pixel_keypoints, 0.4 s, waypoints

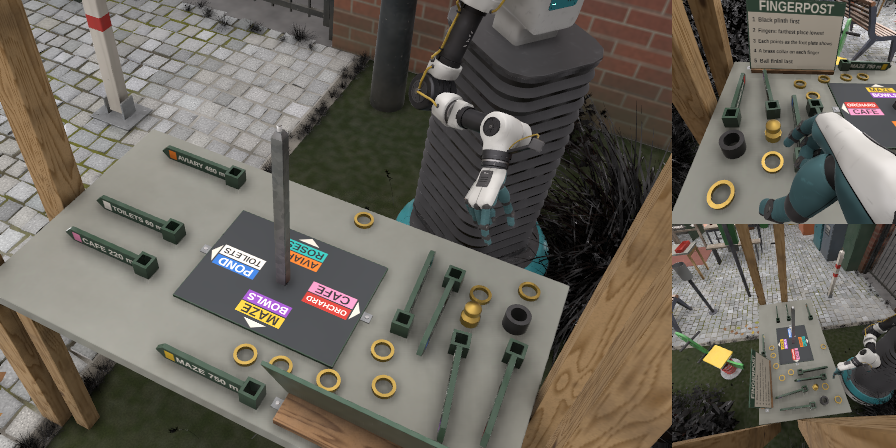R 363 14 1441, 33 87 37, -72 48 -49, 47, tips 15 4 124, 15 89 125, 6 44 74, -10 40 66, -22 39 59. Base. Camera 1187, 4 -68 -73

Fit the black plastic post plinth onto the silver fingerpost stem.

R666523493687594474664607484t499500500i499499499m500500500r500500500l500500500 B500500500
